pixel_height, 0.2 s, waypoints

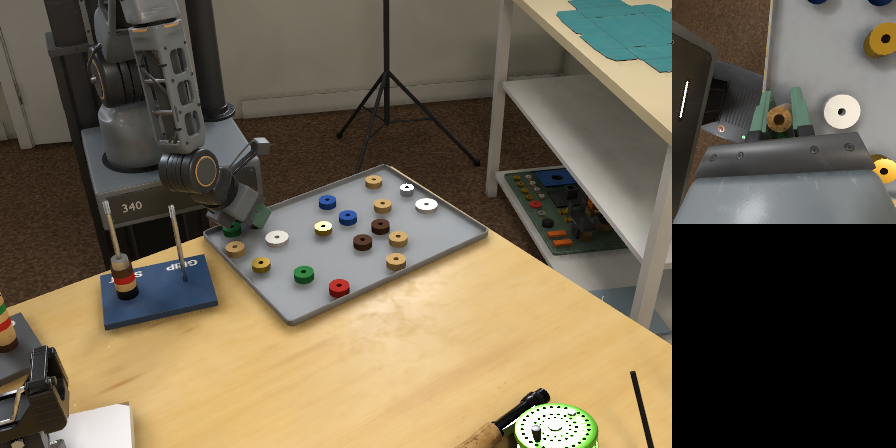R -171 702 1115, 44 76 48, 75 -1 -67, 19. Base. Camera 729, -2 55 84, 100 4 0

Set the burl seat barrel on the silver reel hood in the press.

R252206044500500500494 B500500500
